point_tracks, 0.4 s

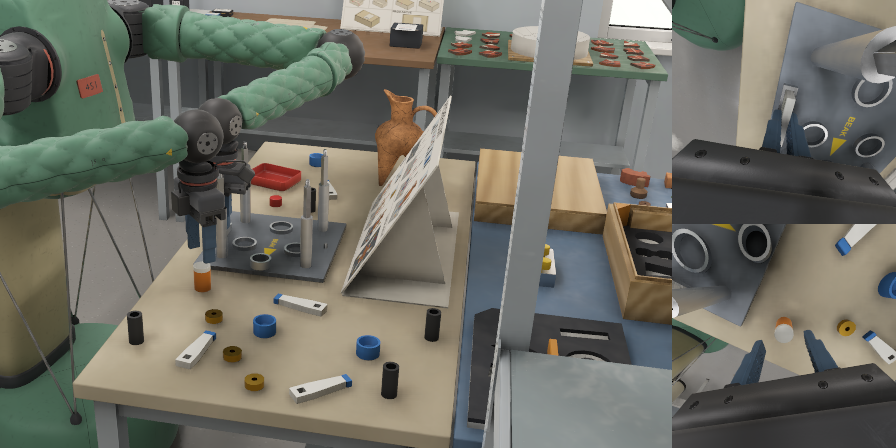R -237 43 1485, -3 90 42, 54 37 -76, 54. L -227 -4 1677, -3 91 42, 98 10 -15, 9. Camera 752, 3 -91 -42
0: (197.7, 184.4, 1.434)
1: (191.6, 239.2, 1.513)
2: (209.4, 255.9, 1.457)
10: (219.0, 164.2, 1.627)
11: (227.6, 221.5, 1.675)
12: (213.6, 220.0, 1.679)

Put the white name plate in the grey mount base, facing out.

0: (198.4, 190.0, 1.440)
1: (191.8, 244.6, 1.518)
2: (209.9, 261.2, 1.462)
10: (219.1, 164.9, 1.628)
11: (230.6, 222.4, 1.675)
12: (210.8, 220.3, 1.681)
